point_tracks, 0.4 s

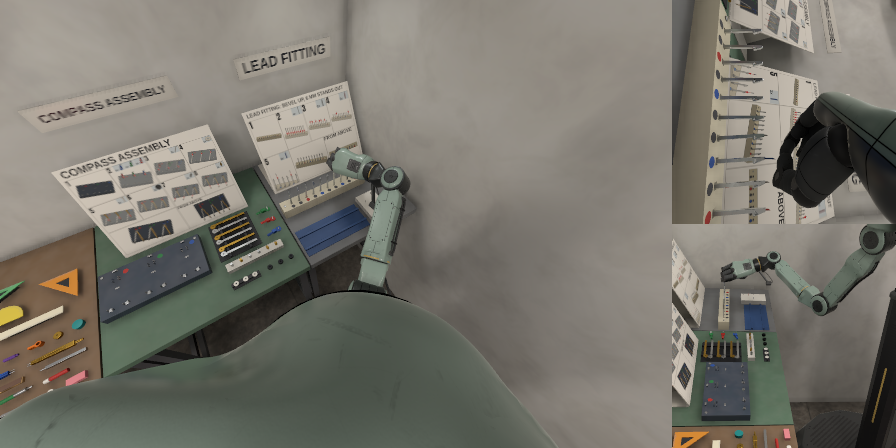R 18 -221 874, -13 -38 92, -94 -26 -23, 0, tips 22 49 129, 25 64 131, 8 52 89, -14 48 79. Base. Head 14 56. Camera 1531, 0 -56 -83
0: (345.5, 167.5, 0.764)
1: (342.6, 162.8, 0.877)
2: (337.4, 161.0, 0.872)
3: (0.022, 0.049, 0.129)
4: (0.025, 0.064, 0.131)
5: (0.008, 0.052, 0.089)
6: (-0.014, 0.048, 0.079)
base: (0.000, 0.000, 0.000)
head: (0.250, 0.980)

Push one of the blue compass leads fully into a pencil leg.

0: (348.1, 149.2, 0.758)
1: (342.8, 163.6, 0.877)
2: (337.6, 161.4, 0.874)
3: (0.026, 0.071, 0.113)
4: (0.030, 0.042, 0.115)
5: (0.008, 0.052, 0.083)
6: (-0.014, 0.048, 0.074)
